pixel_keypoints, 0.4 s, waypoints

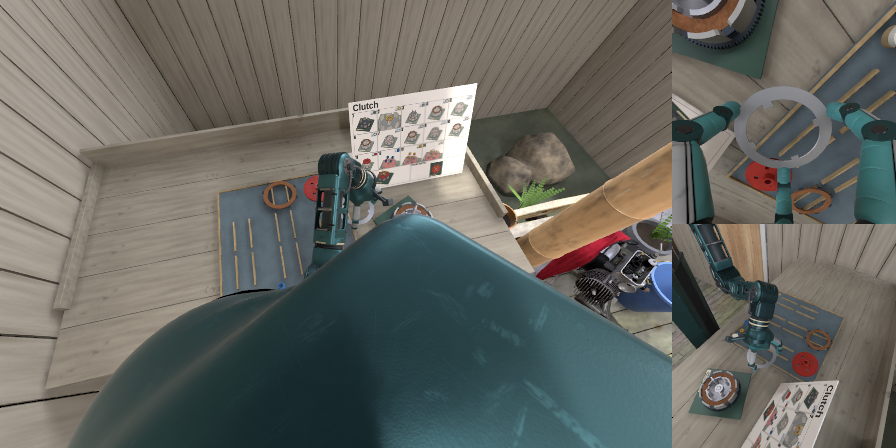R 61 -50 796, -1 45 89, -91 37 -20, 108, tips 0 -64 152, 54 31 152, -53 31 152. Base. Head -53 63. Camera 776, 0 -46 -89

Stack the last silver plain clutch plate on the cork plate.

R566440459575474448538474481t500505500i493496500m508496500 B500500500 E501500
